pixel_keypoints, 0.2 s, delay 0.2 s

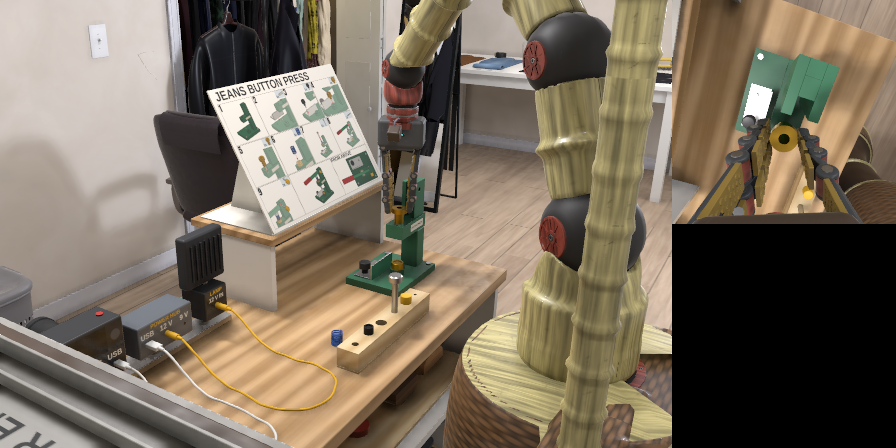R 133 -46 1478, 0 93 36, 97 8 -21, 29. Base. Camera 668, 0 -93 -36

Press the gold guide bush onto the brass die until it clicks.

R564384500553465500572468501 B500500500
